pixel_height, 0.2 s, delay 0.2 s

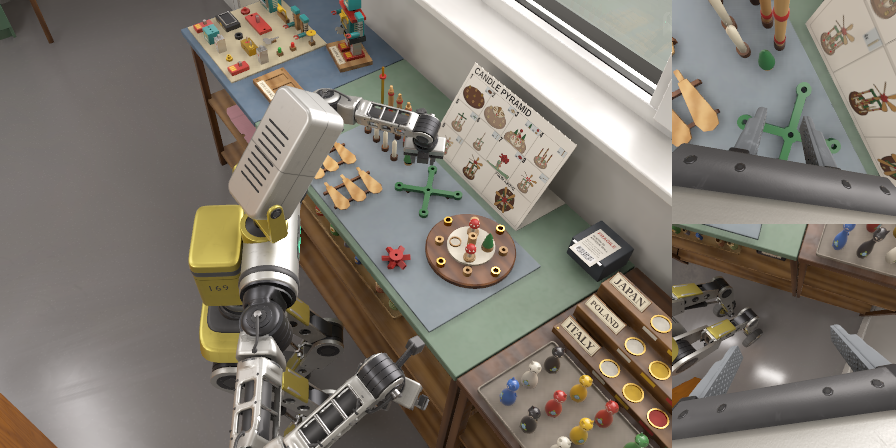R 70 1218 548, 16 94 30, 87 0 -49, 110. L 200 1387 1338, 4 93 36, 99 2 -17, 42. Base. Camera 1508, -3 78 62, 100 4 0

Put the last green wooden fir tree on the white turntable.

R394389290 L411144111507477497500 B500500500
